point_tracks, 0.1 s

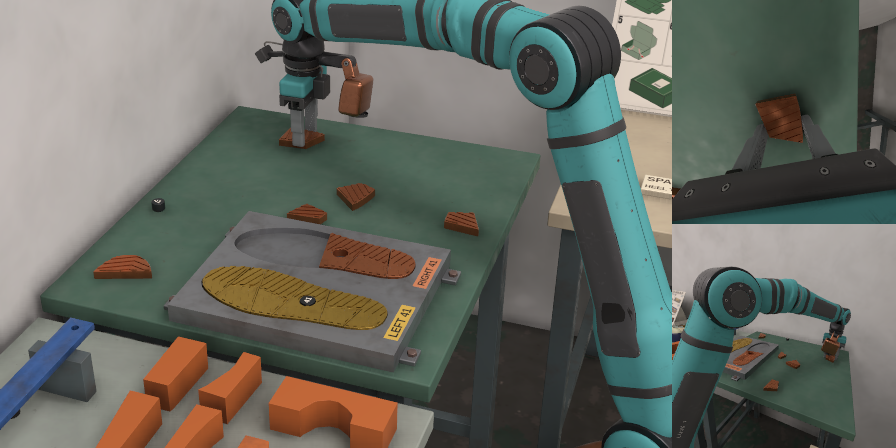R -56 -165 2014, 1 85 52, 35 -49 80, 49. Camera 930, -1 -85 -52
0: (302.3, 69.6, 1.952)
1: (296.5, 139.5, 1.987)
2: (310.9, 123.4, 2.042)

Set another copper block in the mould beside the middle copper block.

0: (301.8, 64.2, 1.939)
1: (298.1, 133.6, 1.978)
2: (308.6, 119.6, 2.025)
